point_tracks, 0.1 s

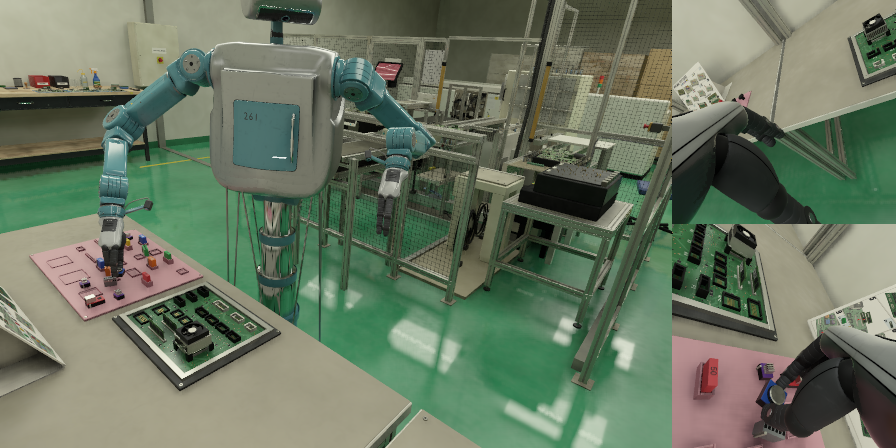R -583 120 1102, -5 94 35, 18 35 -92, 11, tips 15 29 124, 15 65 125, 6 45 62. L 124 -6 1071, -6 92 38, 20 -36 91, 96, tips 15 12 123, 21 -106 124, 4 -106 125. Base. Camera 622, 6 -92 -38
0: (110.4, 226.1, 1.060)
1: (118.3, 265.5, 1.116)
2: (114.8, 270.7, 1.088)
3: (0.015, 0.029, 0.124)
4: (0.015, 0.065, 0.125)
5: (0.006, 0.045, 0.062)
10: (388.0, 176.0, 1.025)
11: (384.9, 213.1, 1.124)
12: (380.7, 229.0, 1.018)
13: (0.015, 0.012, 0.123)
14: (0.021, -0.106, 0.124)
15: (0.004, -0.106, 0.125)
base: (0.000, 0.000, 0.000)

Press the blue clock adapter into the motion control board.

0: (120.2, 230.9, 1.037)
1: (126.7, 271.8, 1.088)
2: (126.0, 275.2, 1.071)
3: (0.016, 0.040, 0.121)
4: (0.017, 0.054, 0.123)
5: (0.006, 0.044, 0.063)
10: (388.1, 176.0, 1.025)
11: (384.9, 213.1, 1.124)
12: (380.7, 229.1, 1.018)
